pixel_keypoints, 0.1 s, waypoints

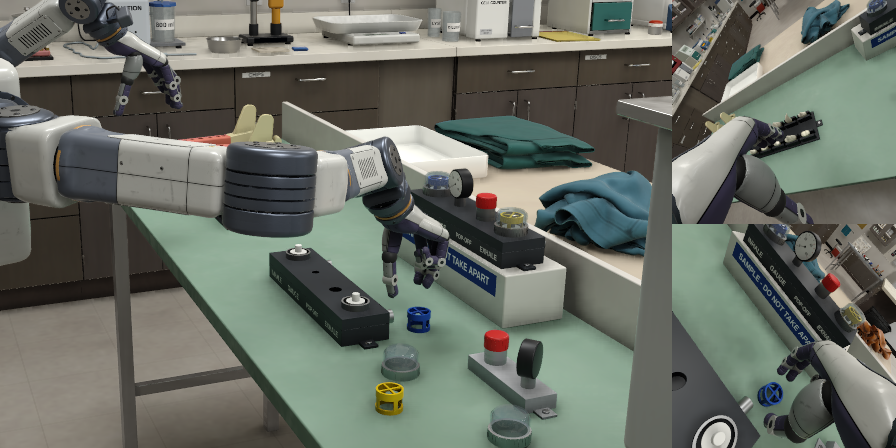R 107 87 1502, -2 96 29, 71 -19 68, 50, tips 15 14 124, 24 79 125, 6 79 125, -10 40 65, -21 38 58. L -337 -213 1824, -1 95 30, -77 18 -62, 96, tips 15 12 123, 21 -106 124, 4 -106 125, -13 -107 122, -28 -104 102. Base. Camera 605, 1 -95 -30

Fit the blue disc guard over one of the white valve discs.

R584486506565611505597593507t500500500i500500500m500501500r500500500l500500501 L310221500 B500500500
